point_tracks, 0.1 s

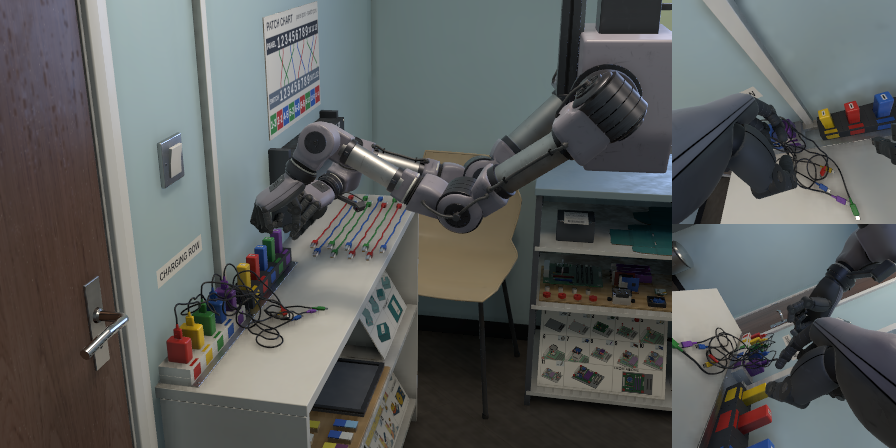R -96 16 1841, -62 78 -9, -11 -21 -97, 6, tips 21 28 125, 22 65 125, 5 34 76, -11 33 67, -26 33 61. L -120 22 1706, 10 92 39, 99 -13 7, 9, tips 16 -30 108, 22 -63 109, 5 -44 74, -11 -40 66, -27 -38 60. Base. Camera 785, -3 -94 -34
0: (325.5, 189.0, 1.852)
1: (293.4, 231.4, 1.853)
2: (291.5, 229.1, 1.828)
3: (0.021, 0.028, 0.125)
4: (0.022, 0.065, 0.125)
5: (0.005, 0.034, 0.076)
6: (-0.011, 0.033, 0.067)
7: (-0.026, 0.033, 0.061)
10: (270.3, 179.7, 1.659)
11: (284.4, 232.6, 1.707)
12: (270.7, 234.5, 1.704)
13: (0.016, -0.030, 0.108)
14: (0.022, -0.063, 0.109)
15: (0.005, -0.044, 0.074)
16: (-0.011, -0.040, 0.066)
17: (-0.027, -0.038, 0.060)
base: (0.000, 0.000, 0.000)

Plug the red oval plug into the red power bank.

0: (326.7, 188.9, 1.855)
1: (294.7, 231.3, 1.857)
2: (292.8, 229.0, 1.832)
6: (-0.010, 0.033, 0.067)
7: (-0.026, 0.033, 0.060)
10: (271.7, 180.0, 1.662)
11: (285.9, 232.7, 1.710)
12: (272.1, 234.6, 1.708)
15: (0.005, -0.044, 0.075)
16: (-0.011, -0.041, 0.066)
base: (-0.016, -0.037, 0.040)
